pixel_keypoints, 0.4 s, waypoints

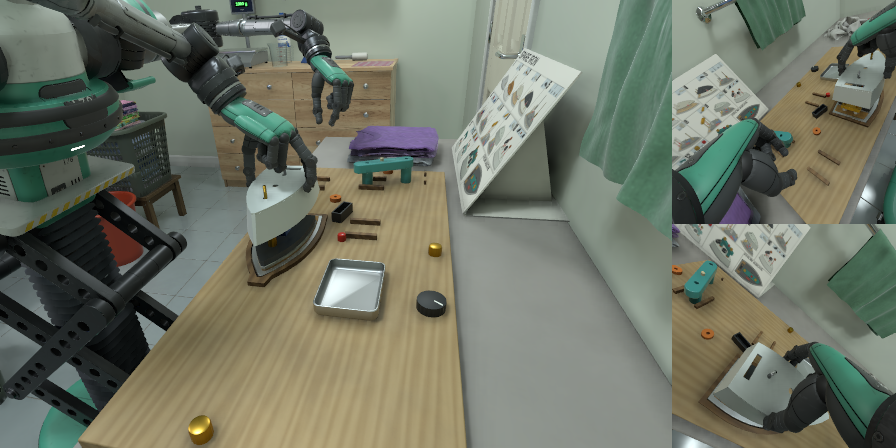R -93 -71 631, 4 89 46, 98 6 -21, 83, tips 15 -1 124, 23 98 125, 6 97 126, -10 43 56, -22 41 51. L -22 -235 865, -12 95 29, -74 -28 61, 12, tips 15 -28 125, 16 -65 125, 7 -44 74, -10 -40 66, -21 -39 59. Base. Camera 364, -4 -88 -48

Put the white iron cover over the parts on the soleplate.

R437364535421467529470471535t502538496i499479502m500481499r500499500l501500500 L496257500485341497493343502t501500500i500500500m500500500r500500500l500500500 B500500500
